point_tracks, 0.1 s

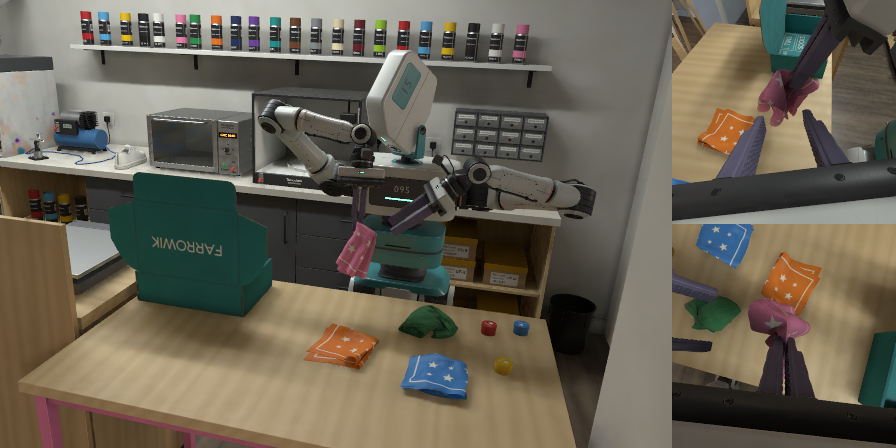R 60 10 1508, -7 100 -6, -99 -7 8, 4. L 161 4 1474, -79 55 25, -2 -43 90, 53. Base. Camera 747, 4 -95 -32
0: (359.5, 183.8, 1.515)
1: (360.7, 226.9, 1.507)
2: (352.1, 226.2, 1.509)
10: (431.1, 199.4, 1.444)
11: (392.6, 218.6, 1.507)
12: (395.7, 230.3, 1.440)
base: (0.000, 0.000, 0.000)

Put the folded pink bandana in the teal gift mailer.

0: (360.2, 184.4, 1.513)
1: (360.7, 227.5, 1.505)
2: (351.5, 226.7, 1.508)
10: (429.4, 200.0, 1.444)
11: (391.5, 219.7, 1.508)
12: (392.6, 229.0, 1.440)
